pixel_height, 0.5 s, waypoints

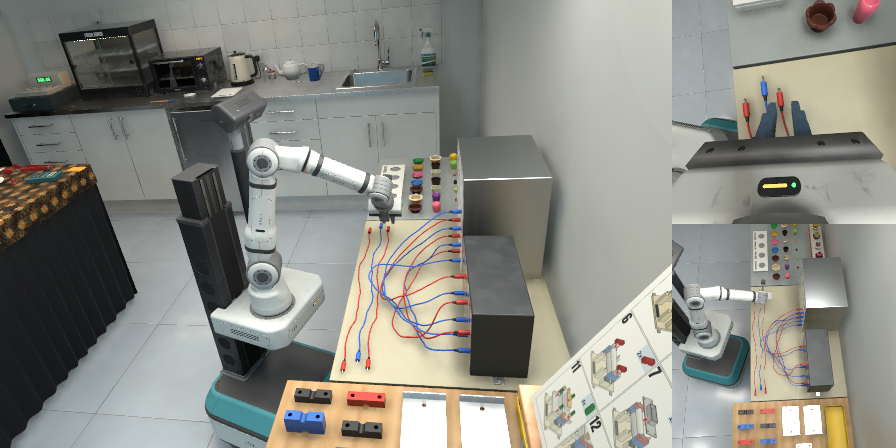R 94 848 1504, 12 82 56, 97 0 -22, 21. Base. Camera 909, -5 49 87, 99 11 0

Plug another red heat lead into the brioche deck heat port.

R387224026500493500500
